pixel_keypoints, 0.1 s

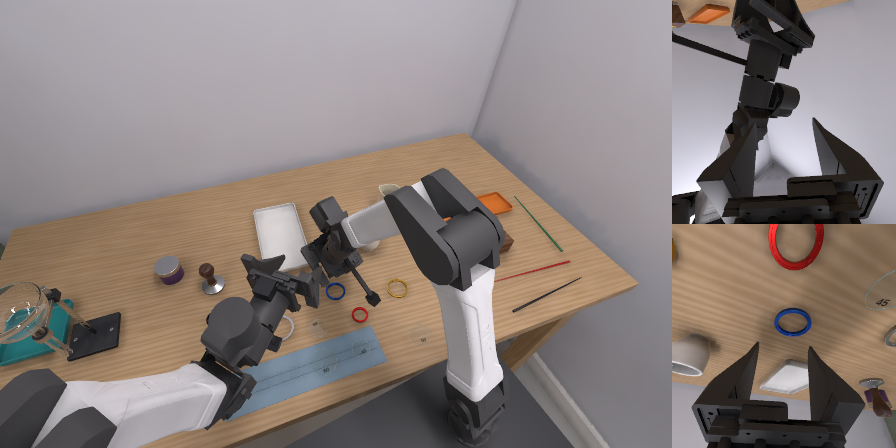R -2 135 842, -23 35 91, -82 43 -37, 66. L -68 80 635, 36 -73 58, -93 -24 27, 75. Camera 747, 0 -69 -73

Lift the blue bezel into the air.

R511566506512571505484596504
